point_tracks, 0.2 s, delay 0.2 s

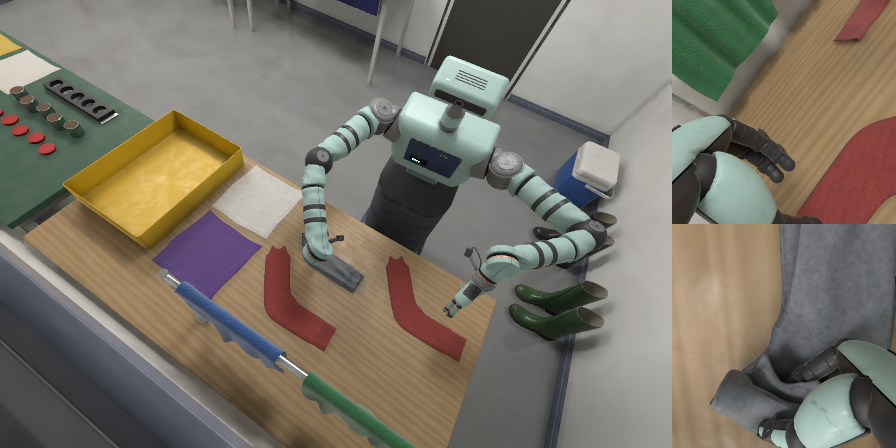R -72 46 1128, -14 -62 77, -5 78 62, 6, tips 12 30 104, 17 47 106, 3 51 105. L 348 241 930, -10 52 85, 67 -60 44, 40, tips 13 -13 104, 18 -66 106, 3 -66 106. Base. Camera 1832, 10 -52 -85
0: (318.6, 259.2, 1.035)
1: (315.4, 232.9, 1.119)
2: (315.3, 238.4, 1.136)
3: (0.012, 0.030, 0.104)
4: (0.017, 0.047, 0.106)
5: (0.003, 0.051, 0.105)
10: (469.8, 289.9, 0.828)
11: (456.1, 296.2, 0.943)
12: (445.9, 310.6, 0.916)
13: (0.013, -0.013, 0.104)
14: (0.018, -0.066, 0.106)
15: (0.003, -0.066, 0.106)
base: (0.000, 0.000, 0.000)

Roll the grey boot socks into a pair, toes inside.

0: (318.8, 260.6, 1.037)
1: (315.3, 233.6, 1.119)
2: (315.2, 238.5, 1.135)
3: (0.013, 0.032, 0.105)
4: (0.017, 0.047, 0.105)
10: (469.8, 289.8, 0.828)
11: (456.1, 296.1, 0.943)
12: (445.9, 310.5, 0.916)
13: (0.012, -0.012, 0.105)
14: (0.018, -0.065, 0.105)
15: (0.003, -0.066, 0.105)
